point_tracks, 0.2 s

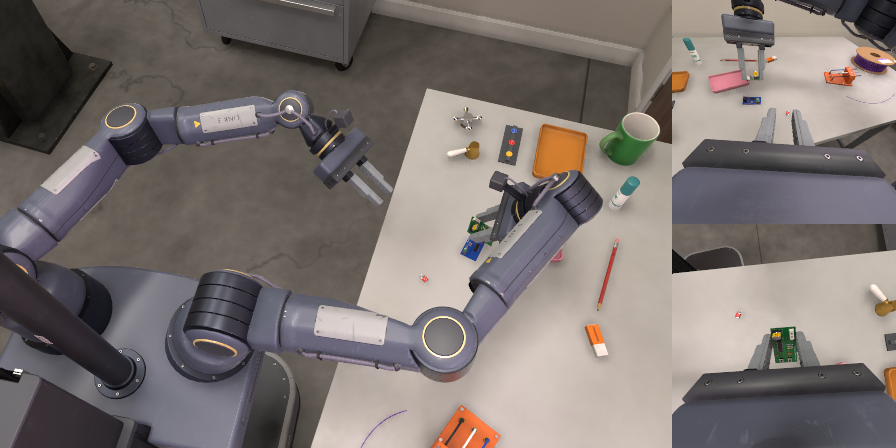R 277 7 1083, -42 21 88, 36 -85 38, 34. L 83 -56 1051, 72 69 9, -61 69 -40, 23. Camera 1055, -1 -49 -87
0: (524.3, 212.3, 0.977)
1: (475.7, 238.6, 1.072)
2: (483.2, 214.6, 1.093)
10: (333.3, 147.9, 1.041)
11: (373.0, 200.7, 1.043)
12: (386.2, 185.5, 1.060)

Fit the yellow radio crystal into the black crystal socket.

0: (537.4, 201.3, 0.989)
1: (498.0, 227.6, 1.092)
2: (499.6, 218.6, 1.100)
10: (329.0, 143.4, 1.039)
11: (367.4, 197.2, 1.047)
12: (380.6, 182.1, 1.064)
